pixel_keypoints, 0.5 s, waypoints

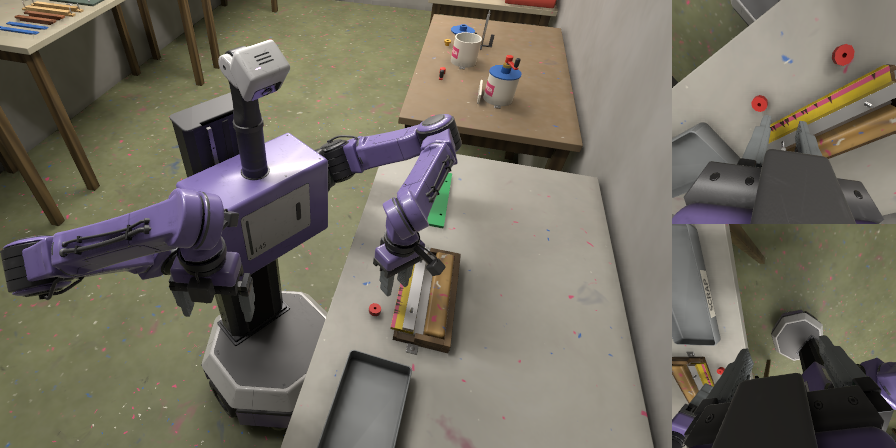R -198 143 769, -1 71 70, -100 -7 5, 94. L 128 131 996, -1 71 70, 84 -37 39, 36. Base. Camera 871, 1 -71 -70

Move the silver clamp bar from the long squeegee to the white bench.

R369555500 L588528540592586521568578553
